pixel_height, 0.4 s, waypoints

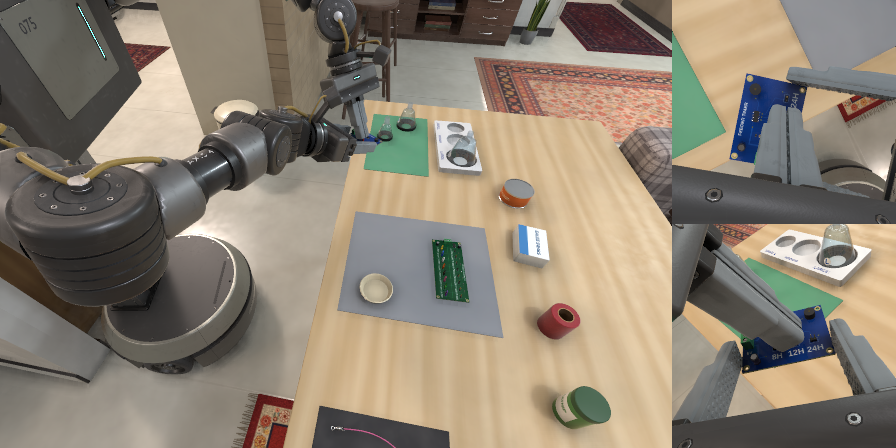R 48 392 579, 68 42 60, 66 0 -75, 69. L 56 379 584, 28 90 -32, -75 0 -66, 0. Camera 536, 0 76 65, 100 -1 0

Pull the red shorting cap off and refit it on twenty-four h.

R356138143500500500490 L363129165500500500501
